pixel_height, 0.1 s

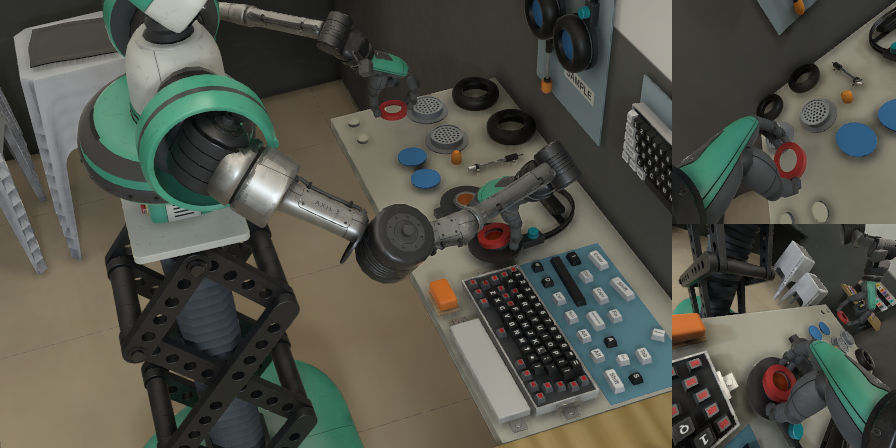R 176 1216 1315, 0 100 0, -74 0 67, 59, tips 15 9 125, 24 84 126, 7 82 126, -10 40 66, -22 39 59. L 14 1185 1679, 0 100 0, -93 0 -38, 52, tips 15 -11 124, 24 -79 125, 6 -78 125, -9 -40 58, -21 -40 52. Base. Camera 1249, -6 66 75, 100 9 0

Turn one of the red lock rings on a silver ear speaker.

R495233032500500500493t500503500i500496500m500494500r500500500l501500499 L408121063500487500485t501491499i499505499m500505499r499499499l500500500 B500500500
